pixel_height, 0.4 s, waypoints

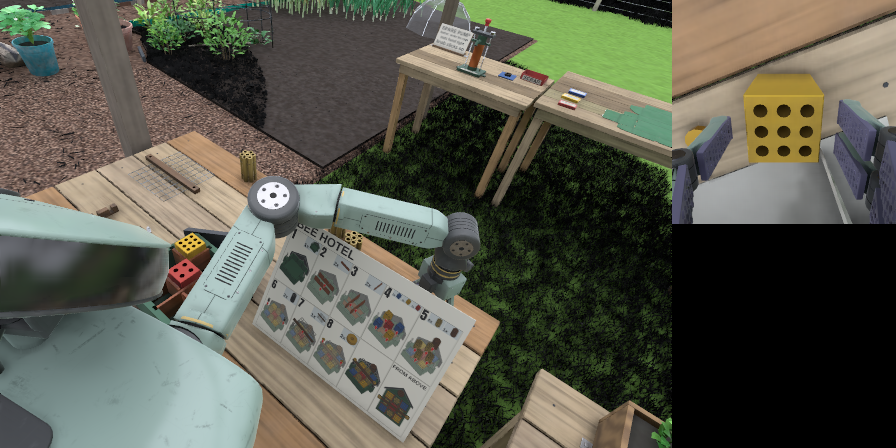R 291 735 515, 0 100 0, 50 0 -87, 78. Base. Camera 821, 7 68 73, 99 -10 0

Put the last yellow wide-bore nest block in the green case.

R425308086500500500471 B500500500
